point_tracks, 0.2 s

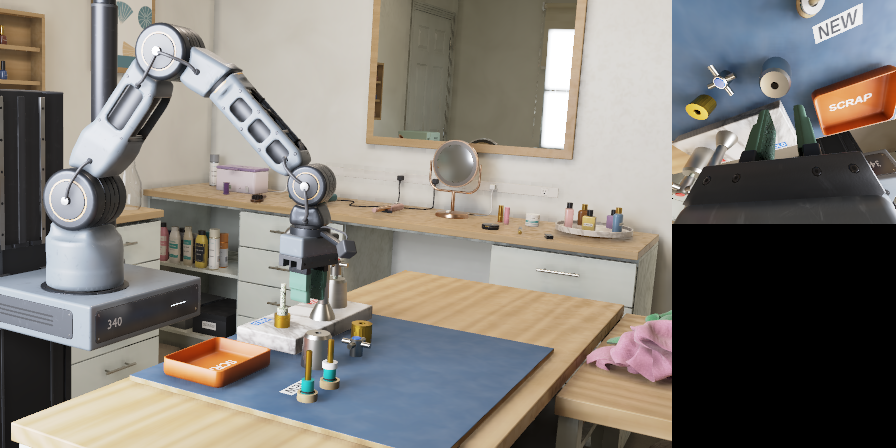R -49 119 1395, -5 99 14, -65 8 -76, 26. Base. Camera 470, 5 -99 -15
0: (309.5, 223.3, 1.378)
1: (315.4, 290.2, 1.412)
2: (297.6, 294.0, 1.378)
base: (0.000, 0.000, 0.000)

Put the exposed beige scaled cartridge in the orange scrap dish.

0: (299.4, 214.2, 1.423)
1: (305.2, 279.0, 1.458)
2: (287.7, 282.5, 1.424)
